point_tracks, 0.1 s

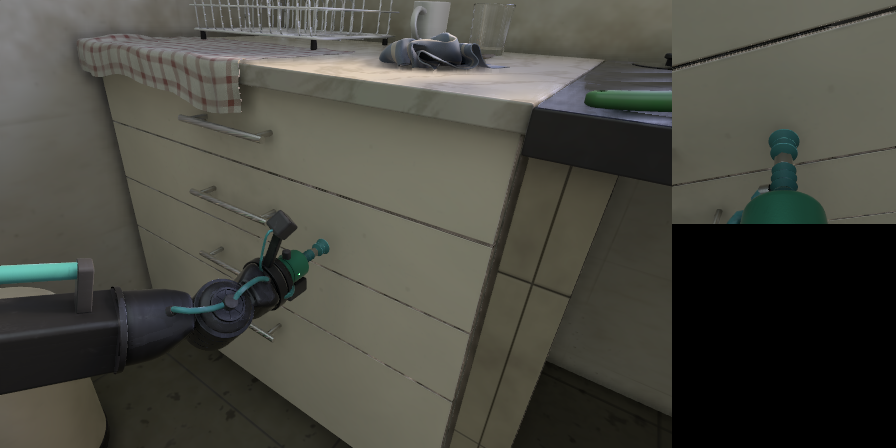R -19 33 583, 60 -36 71, 80 31 -51, 0. Camera 337, 3 -88 -47
0: (263.2, 283.5, 0.497)
1: (316.7, 243.1, 0.588)
2: (327.2, 247.6, 0.578)

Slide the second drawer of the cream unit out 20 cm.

0: (275.2, 275.6, 0.513)
1: (325.5, 237.4, 0.604)
2: (335.9, 241.7, 0.594)
